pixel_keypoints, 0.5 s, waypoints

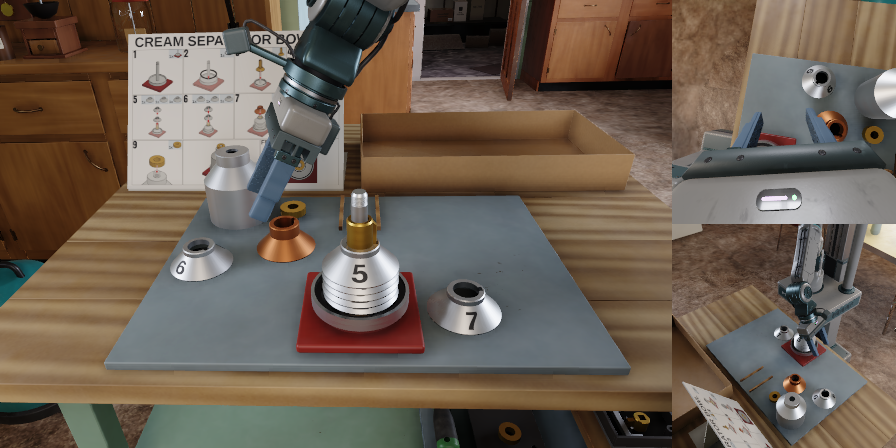R -87 -33 547, -46 82 35, -19 -47 86, 62. Base. Camera 393, -3 -87 -50

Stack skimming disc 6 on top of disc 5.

R392388648349520672370475654 B500500500
